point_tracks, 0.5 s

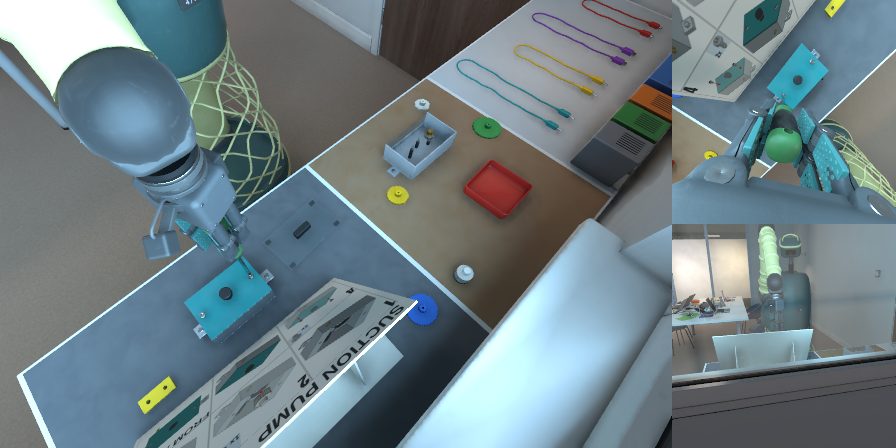R -160 16 466, 1 46 89, -92 -35 19, 31. Camera 645, -1 -46 -89
0: (185.8, 186.4, 0.360)
1: (236.1, 241.0, 0.461)
2: (205.2, 228.1, 0.471)

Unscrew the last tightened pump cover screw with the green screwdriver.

0: (187.7, 185.0, 0.360)
1: (221.4, 247.2, 0.457)
2: (221.7, 220.9, 0.476)
